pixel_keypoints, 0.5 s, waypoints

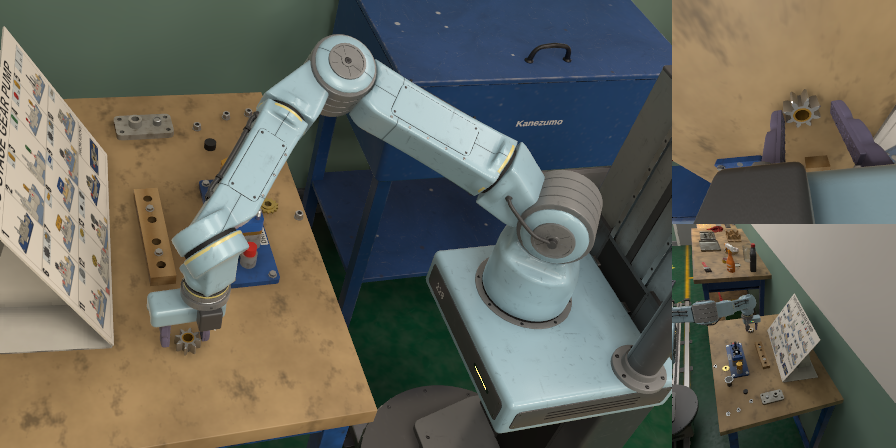R -199 160 1295, -17 70 69, -93 11 -34, 47. Camera 1071, 17 -70 -69

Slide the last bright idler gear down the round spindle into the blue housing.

R371581500372658494359661506
